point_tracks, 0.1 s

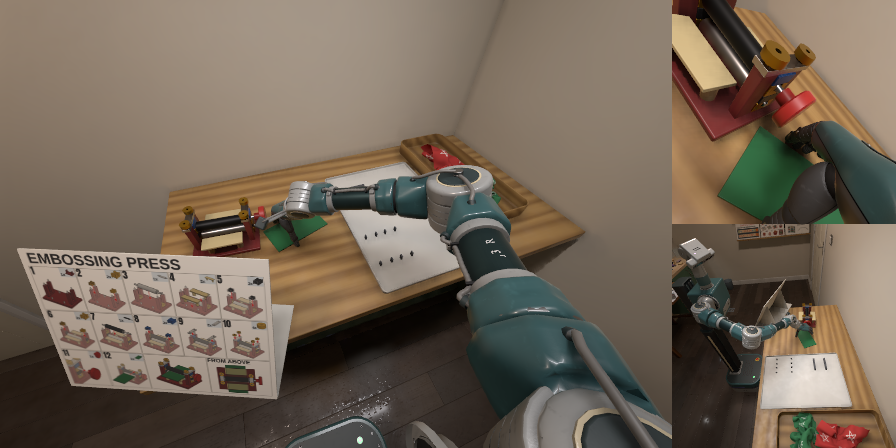R -154 22 761, 0 67 74, -62 -58 52, 96, tips 15 -14 123, 21 108 123, 4 108 125, -12 108 121, -28 103 103. Base. Head -17 47. Camera 1393, 0 -67 -74
0: (278.6, 201.7, 0.672)
1: (295.2, 241.9, 0.731)
2: (275.8, 219.3, 0.791)
3: (0.015, -0.014, 0.123)
4: (0.021, 0.108, 0.123)
5: (0.004, 0.108, 0.125)
6: (-0.012, 0.108, 0.121)
7: (-0.028, 0.103, 0.103)
base: (0.000, 0.000, 0.000)
head: (-0.295, 0.828)

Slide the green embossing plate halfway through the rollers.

0: (278.5, 201.6, 0.672)
1: (295.1, 241.8, 0.731)
2: (275.7, 219.3, 0.791)
4: (0.021, 0.108, 0.124)
5: (0.004, 0.108, 0.124)
7: (-0.028, 0.106, 0.102)
